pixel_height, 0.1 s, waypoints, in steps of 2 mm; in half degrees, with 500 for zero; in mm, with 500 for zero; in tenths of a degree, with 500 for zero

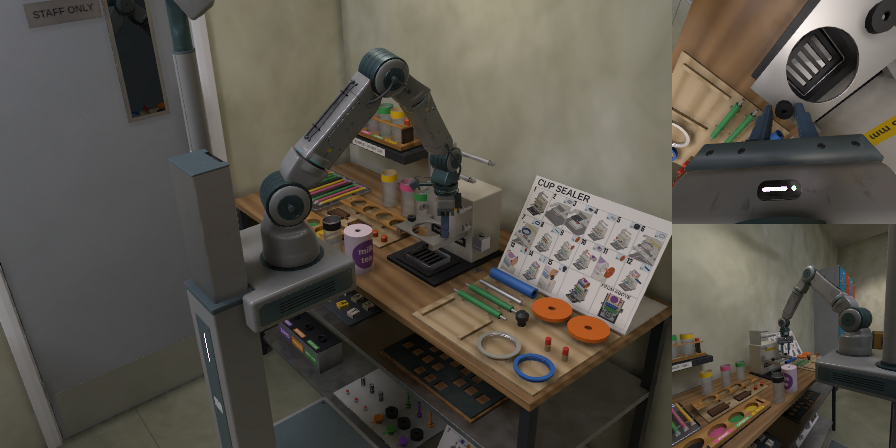R 257 876 1628, -1 100 -2, 11 2 99, 32. Base. Camera 1785, -3 46 89, 100 7 0

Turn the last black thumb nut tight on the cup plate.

R444229455500500500491 B500500500
